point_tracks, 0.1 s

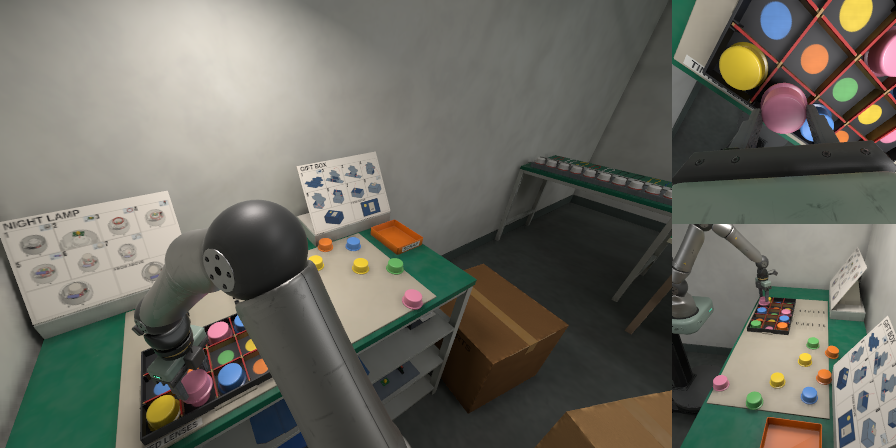R -325 353 617, 0 86 52, 24 -50 83, 57. Base. Camera 708, 0 -86 -52
0: (175.9, 345.7, 0.555)
1: (179.8, 395.9, 0.585)
2: (202.8, 362.9, 0.649)
base: (0.000, 0.000, 0.000)

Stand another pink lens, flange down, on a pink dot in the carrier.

0: (175.1, 346.2, 0.555)
1: (179.8, 395.4, 0.587)
2: (201.3, 364.4, 0.646)
